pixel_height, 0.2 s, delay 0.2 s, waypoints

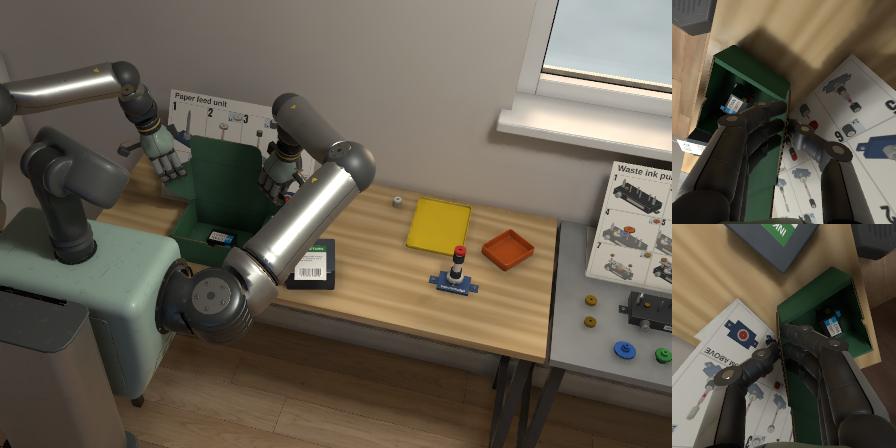R -118 1242 1398, -21 97 16, -73 -4 -68, 0, tips 0 -11 145, 23 5 146, 0 6 147, -23 6 147. L -380 1244 1470, 26 97 2, -27 5 96, 0, tips 0 10 145, 23 -6 146, 0 -7 146, -23 -8 147. Base. Camera 1430, 2 69 72, 100 -2 0

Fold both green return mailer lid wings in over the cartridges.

R268195186498549503500t500507496i500498498m500496499r500495497 L177177185497450498500t500492496i500503499m500504498r500506498 B501499500
